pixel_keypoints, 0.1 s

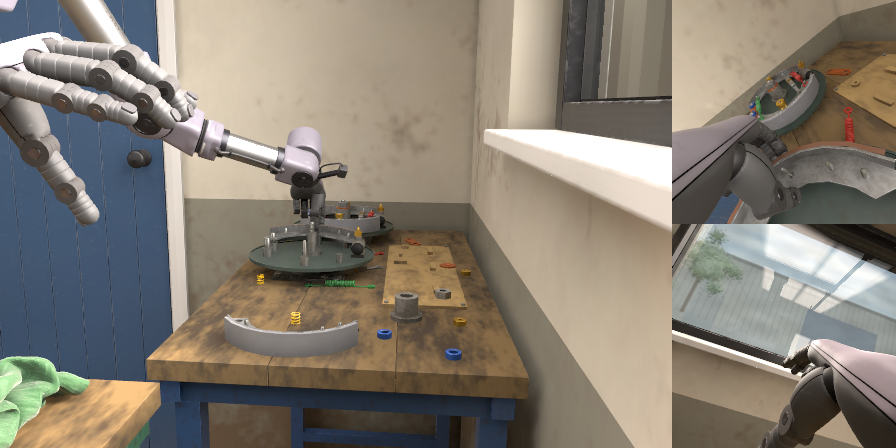R -148 -47 438, 72 62 30, 69 -62 -37, 96, tips 15 -12 123, 26 105 124, 5 106 125, -16 106 122, -40 102 103. L -46 16 1416, 0 98 18, -6 18 -98, 34, tips 15 -22 124, 23 -70 126, 5 -70 125, -12 -43 56, -28 -40 51. Base. Camera 346, 0 -98 -19

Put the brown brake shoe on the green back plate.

R146222501i500500500 L479434501479513506480509496t503466488i498518495m500516494r500500500l500500500 B500500500
